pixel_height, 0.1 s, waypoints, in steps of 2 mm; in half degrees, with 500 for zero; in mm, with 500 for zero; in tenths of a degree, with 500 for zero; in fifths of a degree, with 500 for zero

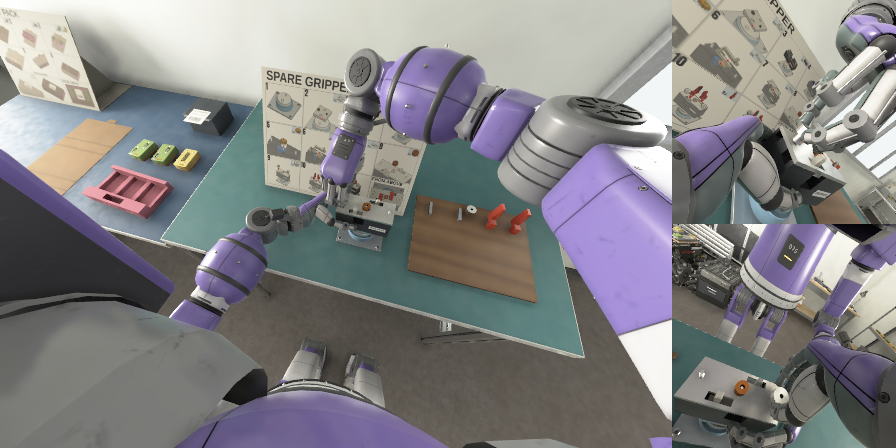R 17 409 299, -2 100 -1, -49 -1 -87, 24, tips 15 27 125, 24 66 125, 6 66 125, -10 40 66. L 48 482 292, 94 19 -29, -29 0 -96, 50, tips 15 -14 124, 22 -78 125, 4 -79 125, -12 -79 122. Base. Head 15 61. Camera 1402, 0 87 48, 100 0 0

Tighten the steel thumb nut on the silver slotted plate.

R343195496502496499479t502523493i498489497m499489496r500500497 L354214460500500500486t499463490i498522496m499510498r499505499 B500500500 E500499
